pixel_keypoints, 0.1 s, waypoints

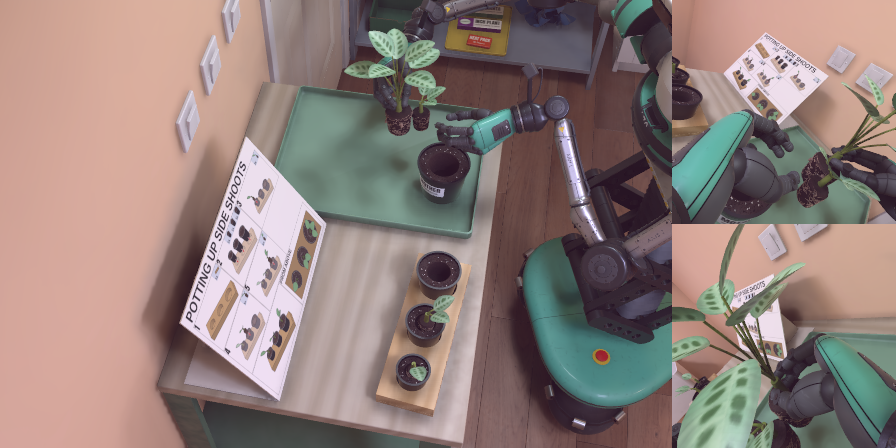R 132 -259 1849, 16 96 -22, -99 15 -6, 7, tips 16 35 124, 24 58 125, 6 58 125, -10 43 55, -22 42 51. L 231 -209 1808, -75 -17 64, 57 -64 51, 25, tips 16 -27 124, 24 -67 126, 6 -67 125, -10 -40 66, -22 -39 59. Base. Camera 1561, -3 -57 -82

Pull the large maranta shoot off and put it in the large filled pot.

R551240500565316500556318500t503520492i498490497m500491495r500500500l501499501 L655353509610336508602351510t500500500i501500500m500500500r500500499l500500500 B500500500
